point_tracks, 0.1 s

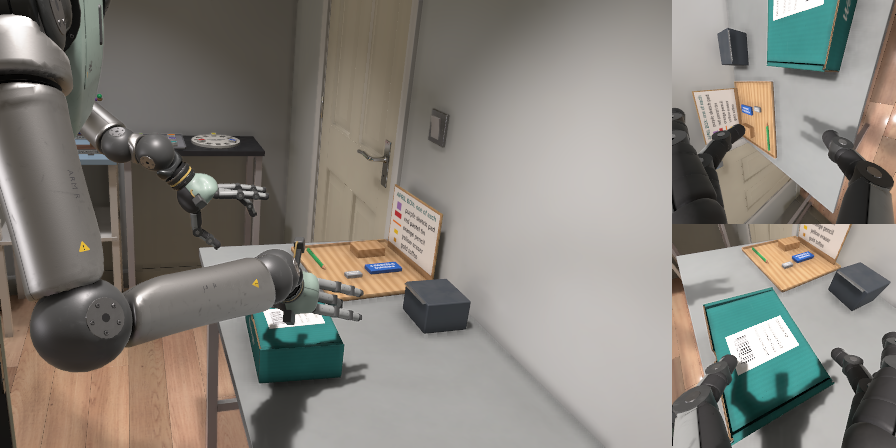R -59 153 1164, 16 32 93, 99 1 -17, 109, tips 0 -65 145, 23 102 129, 0 62 147, -23 102 129. L -231 6 1359, 61 66 43, -75 66 6, 90, tips 0 55 145, 23 -103 129, 0 -53 147, -23 -102 129. Base. Camera 695, 8 -93 -35
0: (290.1, 289.0, 1.052)
1: (271.5, 301.8, 1.175)
2: (337.6, 304.3, 1.153)
3: (0.000, -0.065, 0.145)
4: (0.023, 0.102, 0.129)
5: (0.000, 0.062, 0.147)
6: (-0.023, 0.102, 0.129)
10: (193.4, 188.8, 1.307)
11: (213.5, 241.8, 1.363)
12: (250.0, 209.5, 1.356)
13: (0.000, 0.055, 0.145)
14: (0.023, -0.103, 0.129)
15: (0.000, -0.053, 0.147)
16: (-0.023, -0.102, 0.129)
base: (0.000, 0.000, 0.000)

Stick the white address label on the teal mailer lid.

0: (287.2, 292.5, 1.007)
1: (272.3, 304.8, 1.133)
2: (340.2, 309.5, 1.102)
3: (0.000, -0.064, 0.145)
5: (0.000, 0.062, 0.146)
10: (193.3, 188.8, 1.307)
11: (213.4, 241.8, 1.362)
12: (250.0, 209.5, 1.356)
13: (0.000, 0.054, 0.145)
16: (-0.023, -0.102, 0.130)
